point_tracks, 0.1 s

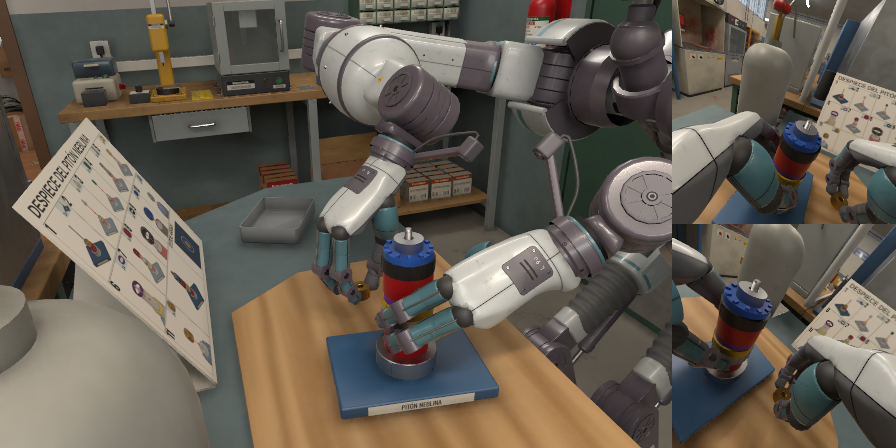R 33 81 676, 5 91 42, -85 26 -46, 15, tips 21 39 153, 34 76 154, 9 74 155. L 89 100 563, -53 43 73, 65 -34 68, 49, tips 22 -25 153, 34 -94 155, 10 -94 155. Camera 427, -4 -91 -41
0: (356.5, 201.0, 0.626)
1: (369.5, 278.1, 0.684)
2: (348.4, 286.1, 0.668)
3: (0.021, 0.039, 0.153)
4: (0.034, 0.076, 0.154)
5: (0.009, 0.074, 0.155)
10: (494.0, 273.7, 0.475)
11: (429.1, 297.6, 0.586)
12: (396.0, 325.4, 0.539)
13: (0.022, -0.025, 0.153)
14: (0.034, -0.094, 0.155)
15: (0.010, -0.094, 0.155)

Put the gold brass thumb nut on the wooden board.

0: (356.5, 221.2, 0.640)
1: (365.1, 296.8, 0.694)
2: (352.7, 301.3, 0.686)
3: (0.022, 0.054, 0.149)
4: (0.032, 0.067, 0.151)
5: (0.008, 0.067, 0.152)
10: (496.0, 271.3, 0.487)
11: (421.7, 302.4, 0.587)
12: (401.5, 326.6, 0.545)
13: (0.022, -0.049, 0.148)
14: (0.032, -0.080, 0.153)
15: (0.009, -0.081, 0.151)
